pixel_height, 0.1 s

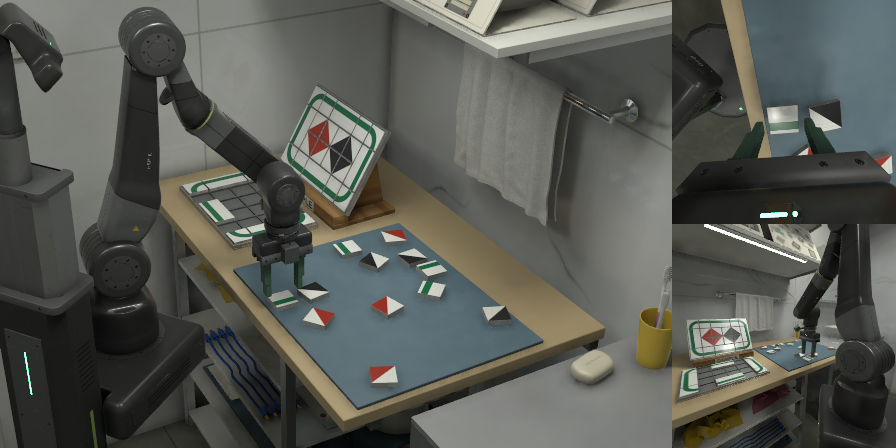R -89 1164 1778, 0 100 0, 88 0 47, 58. Base. Camera 1215, 1 50 87, 100 -2 0

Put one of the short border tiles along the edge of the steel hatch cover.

R282286047 B500500500
